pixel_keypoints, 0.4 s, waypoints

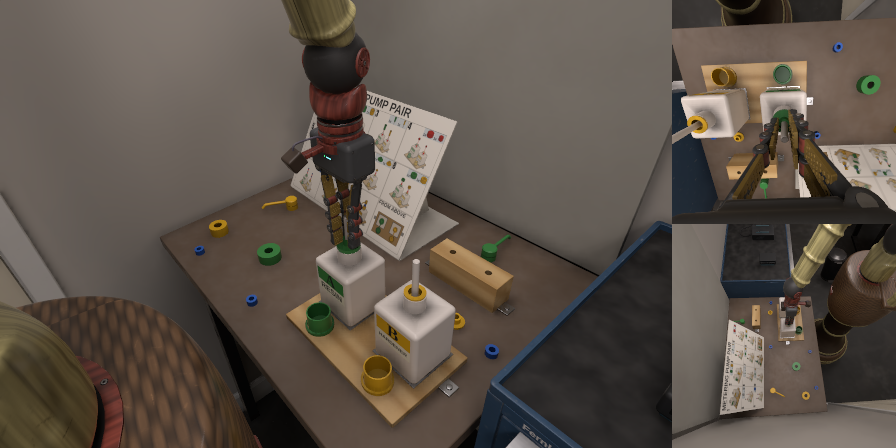R 20 16 707, 7 80 59, -62 -43 66, 16. Base. Camera 610, -8 -80 -59

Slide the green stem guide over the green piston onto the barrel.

R506419502521524495501505508 B500500500
